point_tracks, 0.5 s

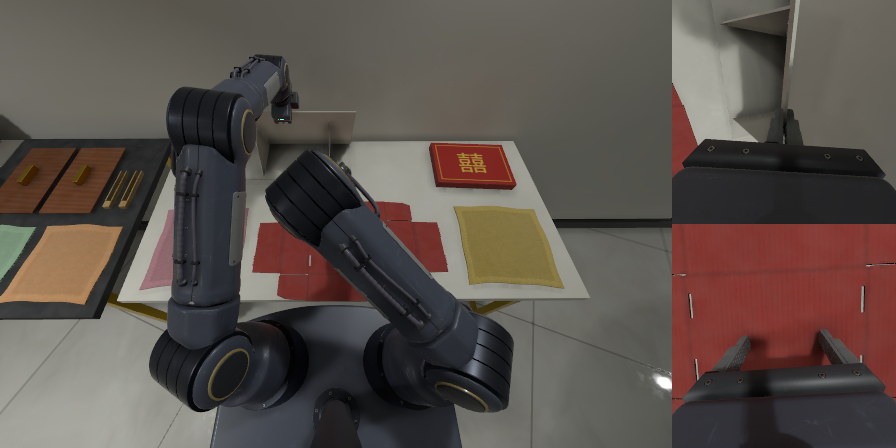R 57 71 834, -2 13 99, 100 -5 3, 100. L -147 -337 806, 0 1 100, 0 -100 1, 3. Base. Head 0 60. Camera 775, 0 -50 -87
0: (356.8, 243.2, 0.715)
1: (334.1, 246.1, 0.832)
2: (371.4, 244.3, 0.835)
10: (279.0, 95.0, 0.686)
11: (287.4, 110.6, 0.806)
12: (287.4, 117.9, 0.806)
base: (0.000, 0.000, 0.000)
head: (0.000, 1.045)

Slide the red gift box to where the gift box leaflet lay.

0: (357.4, 241.3, 0.704)
1: (334.4, 245.0, 0.821)
2: (372.2, 243.0, 0.825)
10: (279.6, 95.1, 0.687)
11: (287.6, 104.0, 0.807)
12: (287.6, 124.3, 0.807)
head: (0.000, 1.044)
